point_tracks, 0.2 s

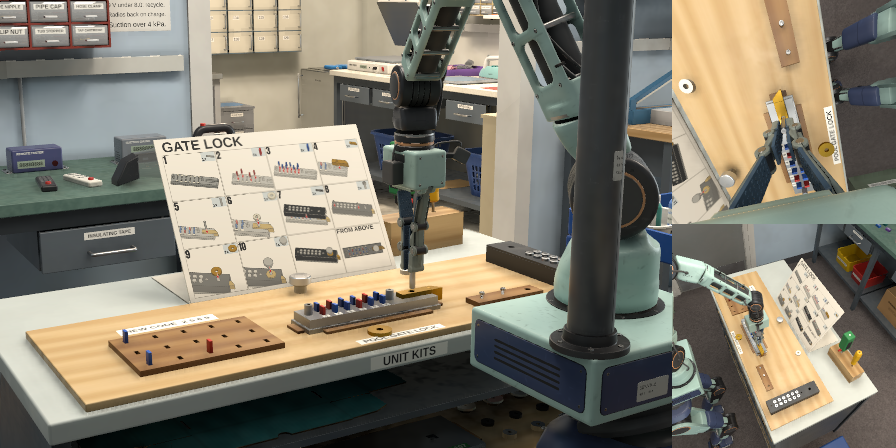R 123 57 1585, 0 97 23, 50 20 -84, 8. Base. Camera 1395, 0 -97 -23
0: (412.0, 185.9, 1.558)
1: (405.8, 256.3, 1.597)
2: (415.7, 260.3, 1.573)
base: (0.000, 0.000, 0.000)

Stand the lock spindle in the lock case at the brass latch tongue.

0: (411.8, 187.9, 1.559)
1: (407.0, 258.7, 1.595)
2: (414.0, 261.5, 1.578)
